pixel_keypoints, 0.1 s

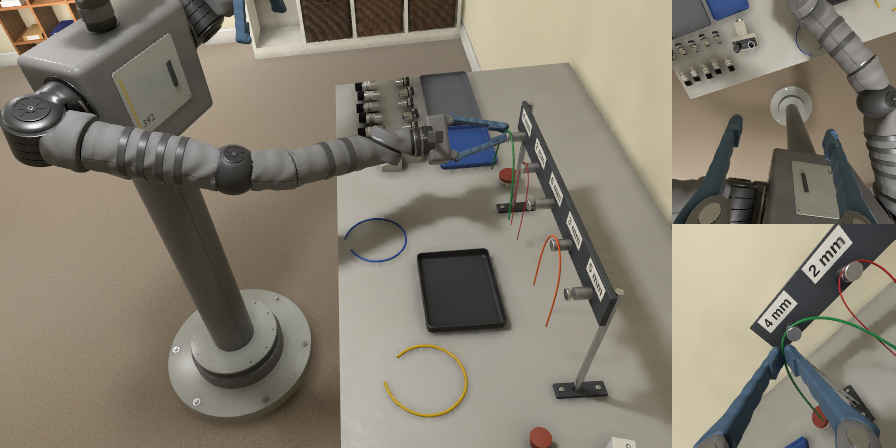R 355 -195 1139, 99 -10 -5, 10 99 -10, 3. L -152 -413 1090, 10 69 71, -44 68 -59, 124. Camera 1752, -11 -69 -71

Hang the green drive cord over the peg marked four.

R608371500662349500665374499
